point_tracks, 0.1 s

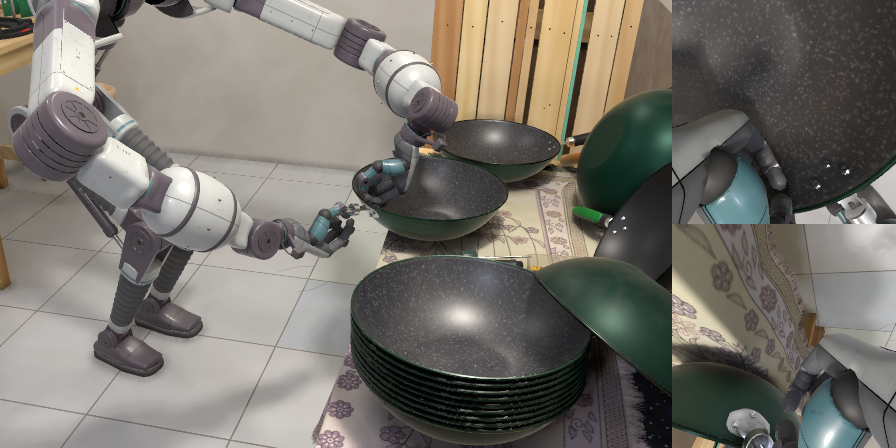R 33 -20 1627, 75 -59 30, 18 62 77, 2, tips 24 42 133, 27 74 135, 9 55 93. L 55 -68 1659, -89 46 -5, -25 -58 -78, 0, tips 24 -44 133, 27 -73 135, 9 -54 93. Base. Camera 1347, 2 -89 -46
0: (309.3, 246.1, 1.590)
1: (348.9, 210.9, 1.618)
2: (350.5, 217.0, 1.635)
3: (0.024, 0.042, 0.133)
4: (0.027, 0.074, 0.135)
5: (0.009, 0.055, 0.093)
10: (405.3, 169.6, 1.665)
11: (358.1, 190.7, 1.652)
12: (360.1, 196.0, 1.667)
13: (0.024, -0.044, 0.133)
14: (0.027, -0.073, 0.135)
15: (0.009, -0.054, 0.093)
base: (0.000, 0.000, 0.000)

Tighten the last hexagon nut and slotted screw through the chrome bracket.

0: (313.7, 241.8, 1.591)
1: (353.3, 206.5, 1.618)
2: (354.3, 212.1, 1.636)
4: (0.026, 0.074, 0.135)
10: (405.4, 169.5, 1.665)
11: (358.2, 190.6, 1.651)
12: (360.2, 196.0, 1.667)
15: (0.009, -0.055, 0.093)
